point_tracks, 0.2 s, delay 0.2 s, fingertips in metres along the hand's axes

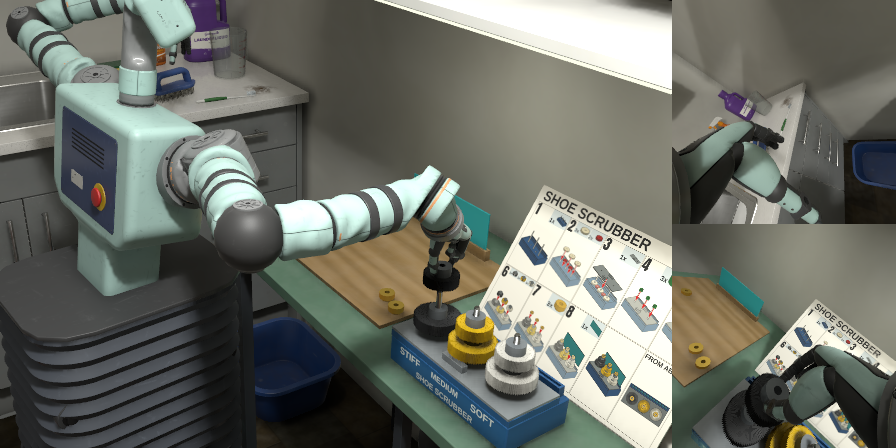R 178 69 1334, -15 80 58, 78 -26 56, 15, tips 13 20 104, 13 57 105, 5 38 53. L -380 -410 1954, -2 89 45, -19 44 -88, 81, tips 13 10 103, 18 -89 104, 3 -90 105. Base. Camera 862, 2 -89 -45
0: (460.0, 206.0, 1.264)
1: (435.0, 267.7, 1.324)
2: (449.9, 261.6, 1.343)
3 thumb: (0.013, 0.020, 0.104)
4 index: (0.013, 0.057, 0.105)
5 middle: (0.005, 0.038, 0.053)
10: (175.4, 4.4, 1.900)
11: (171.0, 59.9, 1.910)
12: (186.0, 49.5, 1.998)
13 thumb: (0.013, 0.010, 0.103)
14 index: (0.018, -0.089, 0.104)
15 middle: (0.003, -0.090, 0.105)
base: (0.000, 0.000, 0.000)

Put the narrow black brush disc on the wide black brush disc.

0: (458.0, 224.9, 1.279)
1: (436.6, 283.8, 1.343)
2: (445.1, 280.1, 1.355)
3 thumb: (0.015, 0.041, 0.098)
4 index: (0.016, 0.037, 0.098)
10: (175.3, 4.4, 1.901)
11: (171.0, 59.8, 1.910)
12: (185.9, 49.5, 1.998)
